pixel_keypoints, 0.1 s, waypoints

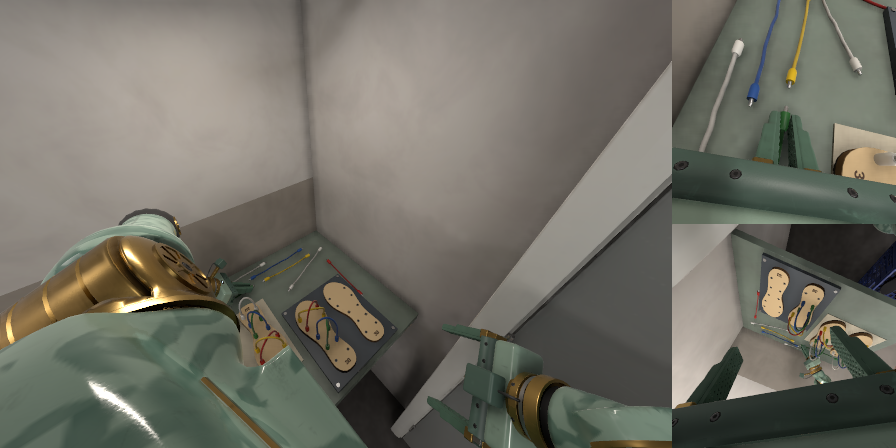R 175 226 358, -31 23 92, -37 86 -34, 100. L -320 231 811, 54 21 81, 67 47 -57, 11. Base. Head 46 39. Camera 707, 0 -78 -63

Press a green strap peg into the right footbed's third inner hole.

R690767498616652499599773499 L375582463410585471407580464 B500500501 E497501
